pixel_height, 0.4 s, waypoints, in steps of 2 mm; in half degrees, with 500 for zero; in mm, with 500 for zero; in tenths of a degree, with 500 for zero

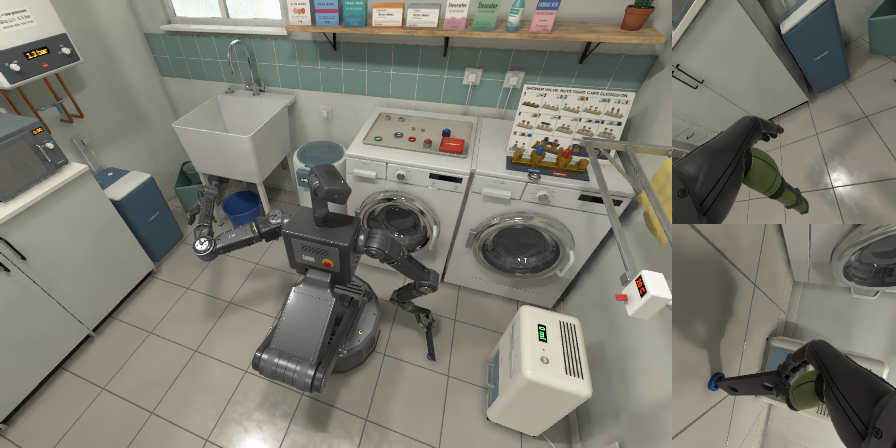R 388 1541 832, 28 56 -78, 95 -2 32, 2, tips 15 38 124, 24 55 125, 6 55 125, -10 43 56, -22 42 50. L -738 1082 1217, 1 100 0, 99 -1 -10, 96, tips 15 12 123, 21 -106 124, 4 -106 125, -13 -107 122, -28 -104 102. Base. Camera 1700, -4 68 73, 100 5 0

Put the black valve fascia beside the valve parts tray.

R426325081502517500498t501523490i498489496m499487493r500500500l501500501 B500500500
